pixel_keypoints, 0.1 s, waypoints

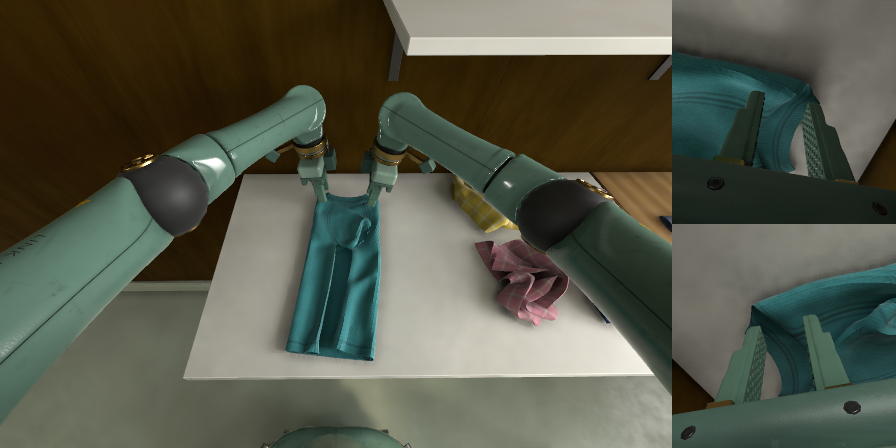R 86 -68 646, -15 59 79, -12 78 -61, 31. L -32 -79 653, 15 62 77, 11 -79 61, 31. Base. Head 0 52. Camera 1264, 0 -61 -79

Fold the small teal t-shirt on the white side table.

R548405522534451518533473519 L478396522489445517486467516 B500500500 E501500
